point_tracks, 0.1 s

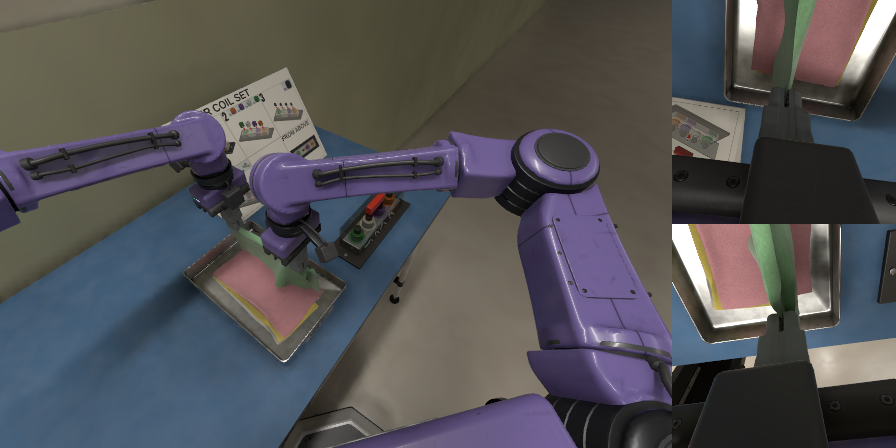R -74 78 535, -1 65 76, 58 -62 53, 2. L -221 -3 602, 0 65 76, -58 62 -53, 2. Base. Head -12 50. Camera 605, 0 -64 -77
0: (289.8, 223.1, 0.443)
1: (293.4, 266.9, 0.529)
2: (300.7, 259.0, 0.541)
10: (215.8, 179.3, 0.510)
11: (230.0, 224.6, 0.596)
12: (237.7, 218.5, 0.607)
base: (0.000, 0.000, 0.000)
head: (-0.211, 0.874)

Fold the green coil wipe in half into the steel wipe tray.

0: (292.8, 212.1, 0.434)
1: (296.6, 258.1, 0.520)
2: (303.4, 251.0, 0.531)
10: (217.6, 168.9, 0.503)
11: (231.9, 215.9, 0.589)
12: (239.3, 210.2, 0.600)
